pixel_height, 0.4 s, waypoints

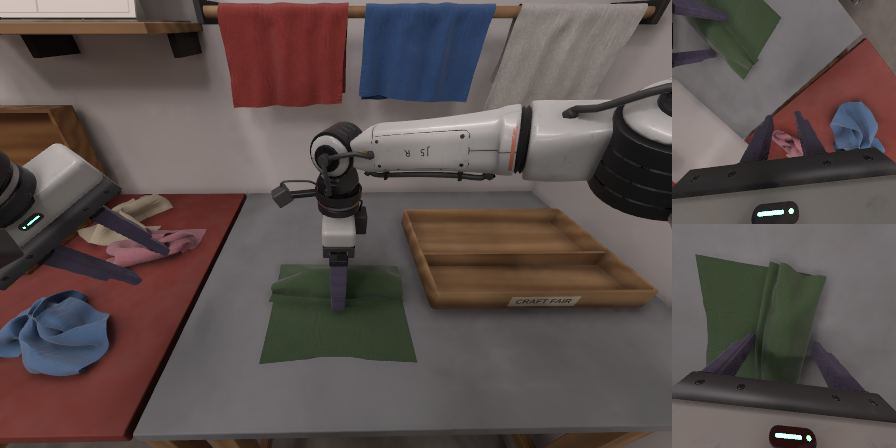R 4 393 348, 0 100 1, 0 -1 100, 105. L -270 266 267, 9 89 46, -58 42 -70, 40. Base. Camera 413, 0 60 80, 100 0 0

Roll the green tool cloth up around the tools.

R337276019499500500493 B500500500
